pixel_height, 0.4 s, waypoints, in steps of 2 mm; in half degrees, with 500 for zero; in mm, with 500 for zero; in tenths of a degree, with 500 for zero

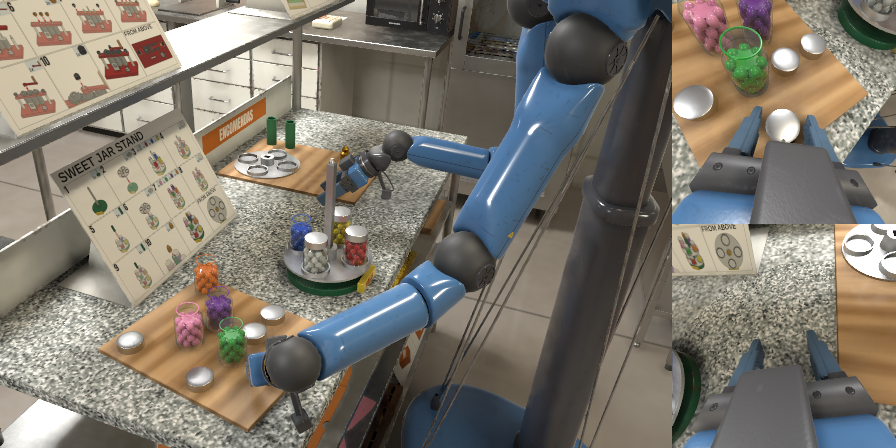R 4 708 1398, -76 64 8, 11 0 99, 62. L -79 743 796, -21 68 70, 96 1 29, 60. Base. Camera 1623, 2 50 87, 100 -4 0

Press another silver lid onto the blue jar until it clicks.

R324192457 L270366440500500500477 B500500500
